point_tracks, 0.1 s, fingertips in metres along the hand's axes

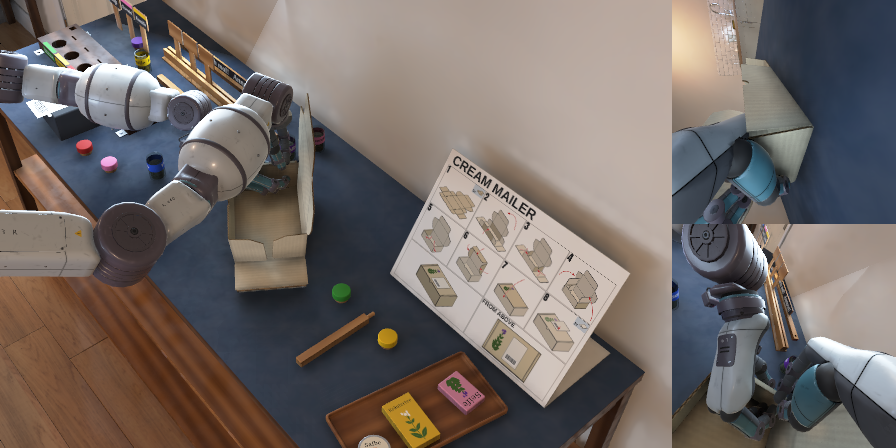R -128 -146 1882, 15 77 62, -3 -62 78, 0, tips 17 44 152, 30 54 149, 6 58 151. L -133 -105 1926, 81 23 54, -22 -73 64, 7, tips 17 -46 152, 29 -72 152, 6 -73 154. Base. Camera 1324, 0 -70 -71
0: (267.5, 112.3, 1.808)
1: (278.0, 160.4, 1.874)
2: (278.2, 155.4, 1.890)
3 thumb: (0.017, 0.044, 0.152)
4 index: (0.030, 0.054, 0.149)
5 middle: (0.006, 0.058, 0.151)
10: (231.5, 163.4, 1.861)
11: (276.2, 173.3, 1.935)
12: (278.3, 181.4, 1.918)
13 thumb: (0.017, -0.046, 0.152)
14 index: (0.029, -0.072, 0.152)
15 middle: (0.006, -0.073, 0.154)
base: (0.000, 0.000, 0.000)

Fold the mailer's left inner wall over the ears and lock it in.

0: (269.0, 119.4, 1.823)
1: (278.7, 167.2, 1.888)
2: (279.0, 162.3, 1.904)
3 thumb: (0.018, 0.047, 0.151)
4 index: (0.033, 0.068, 0.154)
5 middle: (0.005, 0.063, 0.154)
10: (232.4, 168.4, 1.872)
11: (277.6, 176.8, 1.944)
12: (279.8, 185.1, 1.926)
14 index: (0.029, -0.073, 0.152)
